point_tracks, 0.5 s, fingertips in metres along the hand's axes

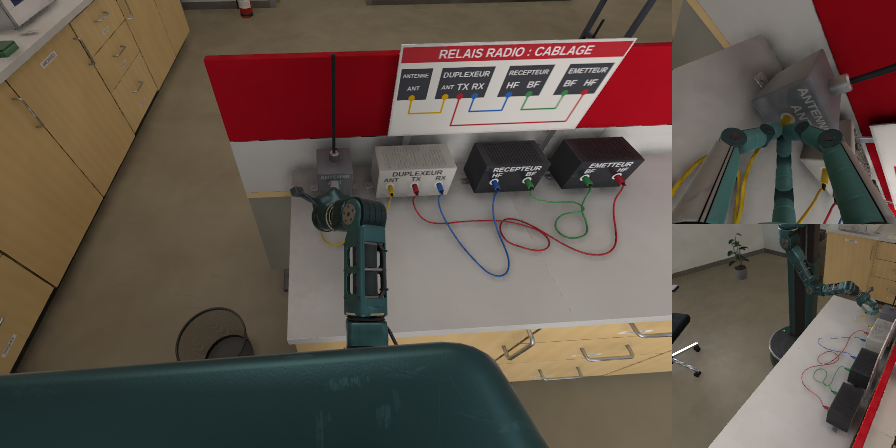R -1 -72 813, 4 -39 92, 87 -44 -22, 2, tips 0 -11 152, 6 3 150, -10 6 153. Base. Head 86 52. Camera 653, 0 -61 -79
0: (332.2, 211.4, 0.702)
1: (330.6, 196.7, 0.815)
2: (338.3, 192.7, 0.810)
3 thumb: (0.000, -0.011, 0.152)
4 index: (0.006, 0.003, 0.150)
5 middle: (-0.010, 0.006, 0.153)
base: (0.000, 0.000, 0.000)
head: (1.499, 0.909)

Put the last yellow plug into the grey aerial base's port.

0: (332.5, 209.7, 0.689)
1: (326.7, 197.3, 0.804)
2: (342.1, 189.1, 0.795)
3 thumb: (0.000, -0.021, 0.152)
4 index: (0.018, 0.010, 0.152)
5 middle: (-0.017, 0.011, 0.152)
head: (1.496, 0.909)
